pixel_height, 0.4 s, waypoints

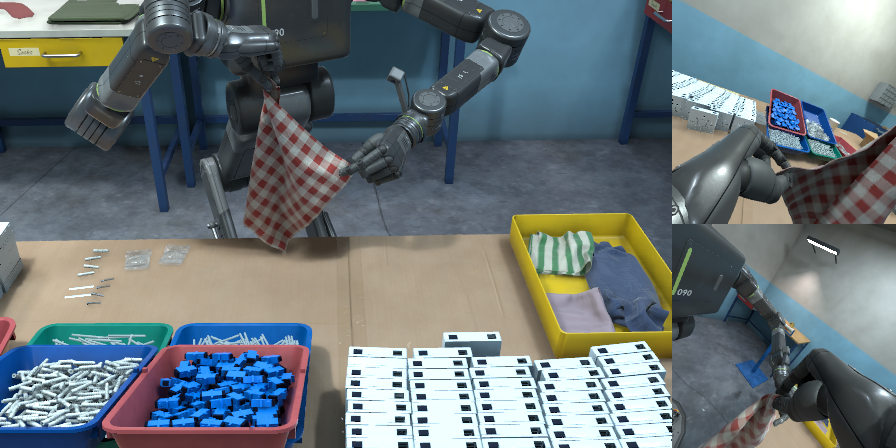R -117 443 1170, 32 91 26, 80 -41 45, 0, tips 15 38 126, 16 53 126, 6 45 63, -10 43 56, -22 42 51. L 9 610 1149, -88 42 -22, -16 16 97, 0, tips 16 -40 123, 16 -54 124, 7 -45 63, -10 -43 56, -22 -42 51. Base. Camera 808, -1 53 85, 100 1 0

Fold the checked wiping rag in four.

R263082360498500500501t502518494i503483493m500499501r500500500l500500500 L351163206500486494500t500491497i501508497r500500500l500500500
